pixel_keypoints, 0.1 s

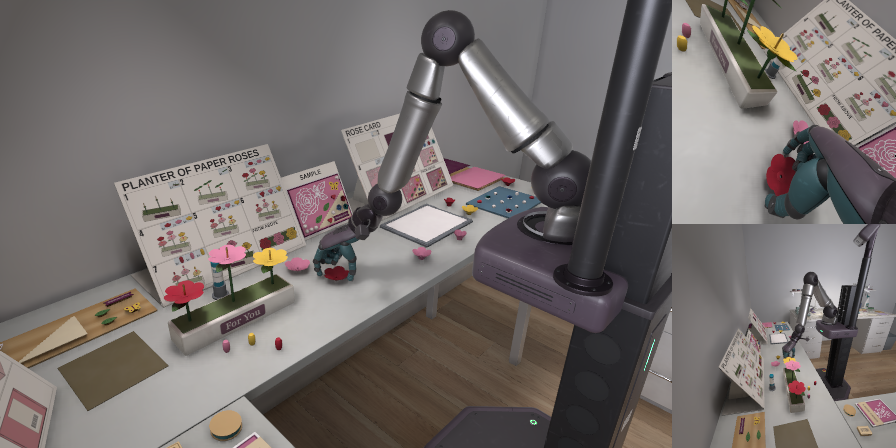R -3 122 1172, 0 90 44, -96 -12 25, 41, tips 15 8 124, 15 86 125, 7 43 74, -10 40 66, -21 39 60. Base. Camera 645, -2 -90 -44

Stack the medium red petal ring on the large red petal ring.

R498508500508575501487570499t500505500i500494500m500500500l500500500 B500500500
